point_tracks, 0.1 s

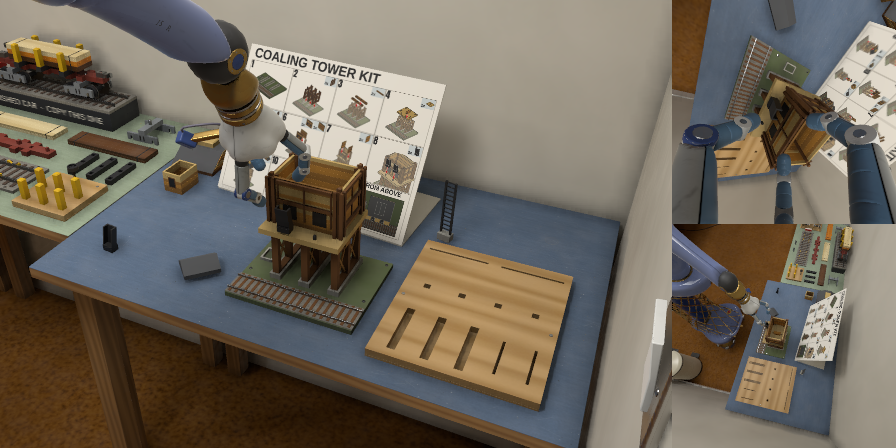R -95 -68 1025, 18 54 82, 42 -80 43, 59, tips 0 -39 146, 32 18 147, -32 19 146. Base. Camera 733, 1 -83 -56
0: (247.6, 123.9, 0.926)
1: (258.3, 198.1, 1.008)
2: (282.9, 156.9, 1.042)
3: (0.000, -0.039, 0.146)
4: (0.032, 0.018, 0.147)
5: (-0.032, 0.019, 0.146)
base: (0.000, 0.000, 0.000)

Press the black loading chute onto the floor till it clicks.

0: (249.1, 80.3, 0.919)
1: (256.3, 165.3, 0.996)
2: (294.5, 111.4, 1.037)
3: (0.000, -0.053, 0.146)
4: (0.045, 0.026, 0.147)
5: (-0.045, 0.026, 0.146)
